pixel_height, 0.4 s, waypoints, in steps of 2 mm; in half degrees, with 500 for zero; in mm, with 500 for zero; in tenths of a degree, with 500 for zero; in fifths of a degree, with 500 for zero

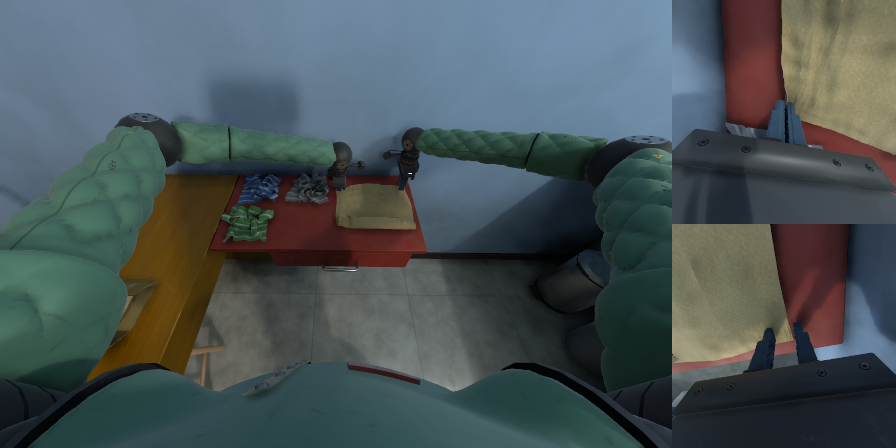R 277 657 722, 0 100 -1, 1 1 100, 26. L 11 656 706, 0 96 28, -1 28 -96, 2. Base. Head 0 52. Camera 1432, 0 79 61, 100 0 0

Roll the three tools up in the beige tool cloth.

R400184387500500500500 L338187386500500500503 B500500500 E501500
